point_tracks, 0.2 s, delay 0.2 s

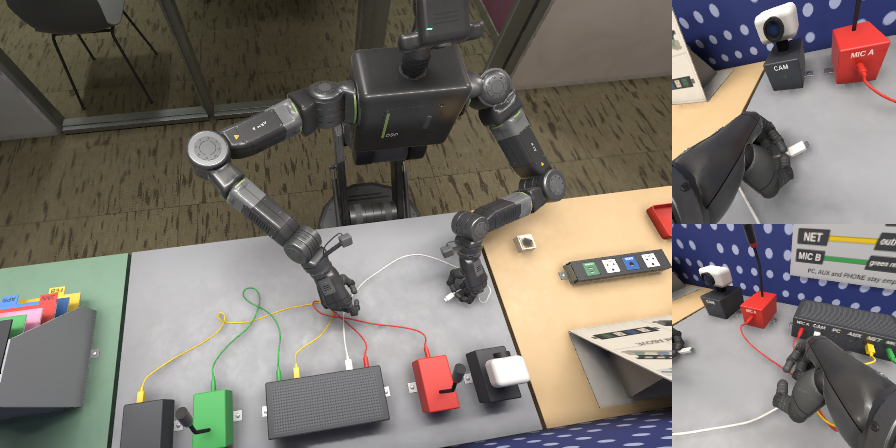R 55 194 973, 53 30 79, 16 88 -45, 4, tips 17 33 106, 18 61 108, 6 43 74, -10 40 66, -21 39 60. L 340 202 1058, -29 60 75, -59 -73 35, 0, tips 17 -36 106, 19 -52 108, 6 -45 63, -10 -41 57, -22 -42 51. Base. Camera 1851, 2 -44 -90
0: (331.2, 289.4, 0.878)
1: (354.8, 292.2, 0.979)
2: (356.6, 301.1, 0.968)
3: (0.017, 0.033, 0.106)
4: (0.018, 0.061, 0.108)
5: (0.006, 0.043, 0.074)
6: (-0.010, 0.040, 0.066)
7: (-0.021, 0.039, 0.060)
10: (478.0, 272.6, 0.968)
11: (451.3, 290.6, 1.062)
12: (456.1, 296.1, 1.055)
13: (0.017, -0.036, 0.106)
14: (0.019, -0.052, 0.108)
15: (0.006, -0.045, 0.063)
16: (-0.010, -0.041, 0.057)
17: (-0.022, -0.042, 0.051)
base: (0.000, 0.000, 0.000)

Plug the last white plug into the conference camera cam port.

0: (331.2, 289.4, 0.878)
1: (354.8, 292.3, 0.978)
2: (356.5, 301.1, 0.968)
3: (0.017, 0.032, 0.106)
5: (0.006, 0.043, 0.075)
6: (-0.010, 0.041, 0.066)
10: (479.1, 271.8, 0.960)
11: (452.0, 289.9, 1.053)
12: (456.9, 295.5, 1.046)
13: (0.018, -0.047, 0.100)
14: (0.022, -0.042, 0.101)
15: (0.006, -0.045, 0.062)
16: (-0.011, -0.042, 0.057)
17: (-0.021, -0.041, 0.052)
